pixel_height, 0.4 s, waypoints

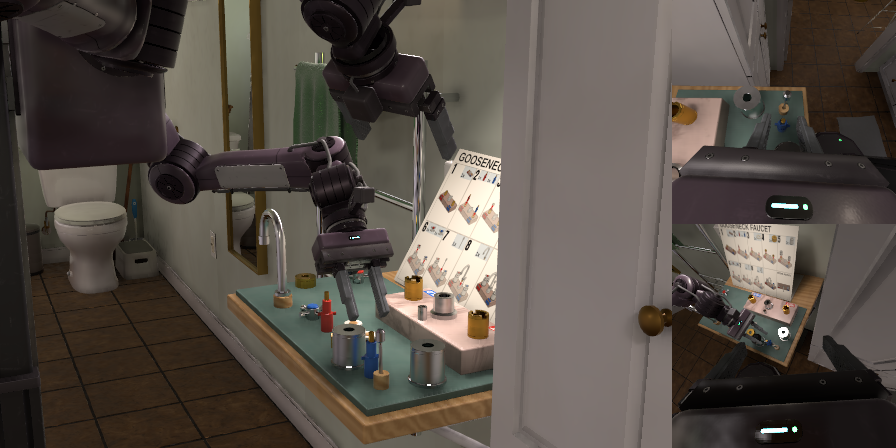R 78 134 994, 34 73 59, 79 11 -60, 110. L 43 410 1172, 22 74 -63, -94 0 -33, 37. Base. Camera 522, 0 23 97, 100 1 0

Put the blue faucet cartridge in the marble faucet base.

R403136387 L370341064499500500500 B500500500
